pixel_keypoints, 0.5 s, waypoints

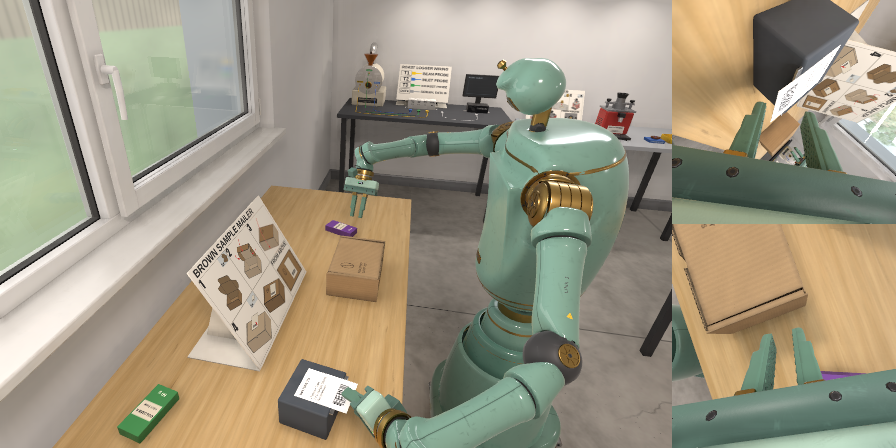R 72 -35 1406, -18 98 3, -94 -18 27, 19. L 37 353 795, -44 5 90, -53 -82 -21, 38. Base. Camera 785, 3 -88 -48

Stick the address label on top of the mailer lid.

R526433500 L541789539508751539513761528 B500500501
